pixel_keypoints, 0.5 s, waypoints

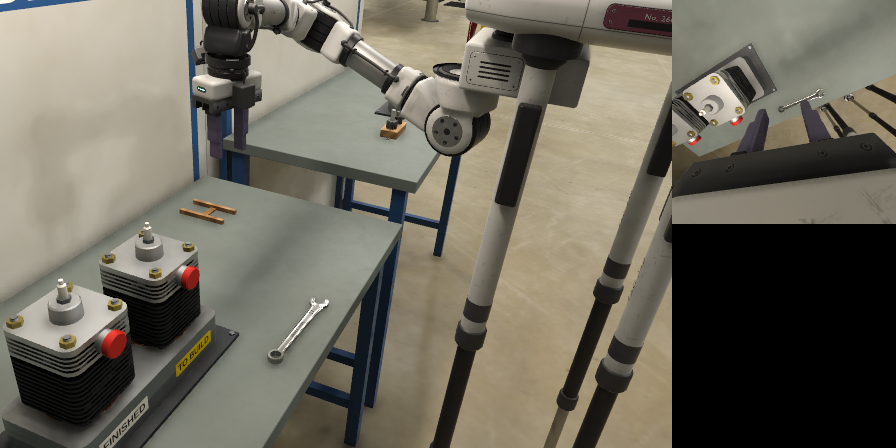R -181 -130 951, -9 87 48, 57 -35 74, 45. Base. Camera 695, 8 -87 -48

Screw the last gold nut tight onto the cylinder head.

R404267517391380517418367516
